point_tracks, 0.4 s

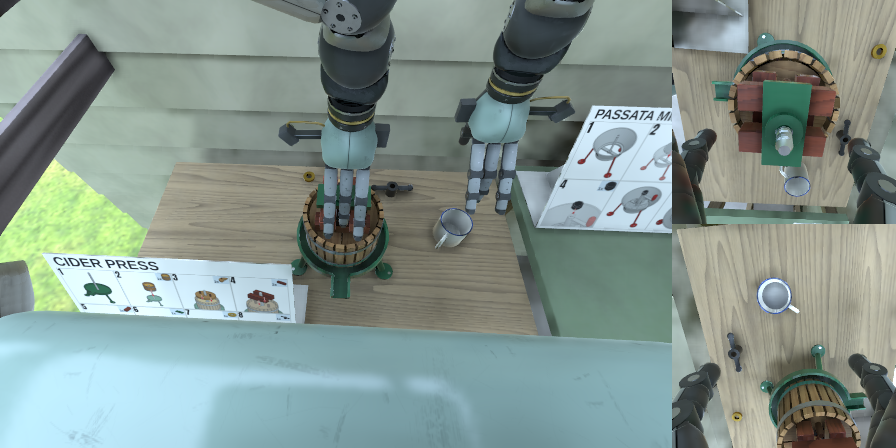R 246 -108 504, 8 50 86, -6 86 -50, 118, tips 0 -69 145, 23 102 129, 0 67 147, -23 103 129. L 16 -70 487, -2 47 88, 5 -88 47, 123, tips 0 70 147, 23 -100 131, 0 -70 148, -23 -102 129. Base. Camera 697, 0 -48 -88
0: (499.0, 106.4, 0.401)
1: (463.9, 136.7, 0.538)
2: (478.0, 194.5, 0.469)
3: (0.000, -0.069, 0.145)
4: (0.023, 0.102, 0.129)
5: (0.000, 0.067, 0.147)
6: (-0.023, 0.103, 0.129)
10: (348.6, 130.8, 0.381)
11: (345.8, 152.1, 0.520)
12: (342.7, 218.7, 0.453)
13: (0.000, 0.070, 0.147)
14: (0.023, -0.100, 0.131)
15: (0.000, -0.070, 0.148)
16: (-0.023, -0.102, 0.129)
base: (0.000, 0.000, 0.000)

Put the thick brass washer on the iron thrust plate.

0: (499.0, 106.3, 0.401)
1: (463.9, 136.7, 0.538)
2: (478.0, 194.4, 0.470)
4: (0.023, 0.103, 0.129)
10: (347.9, 129.3, 0.381)
11: (344.9, 150.3, 0.521)
12: (342.5, 218.4, 0.452)
13: (0.000, 0.074, 0.145)
14: (0.023, -0.103, 0.129)
15: (0.000, -0.072, 0.146)
16: (-0.023, -0.103, 0.129)
base: (0.000, 0.000, -0.001)
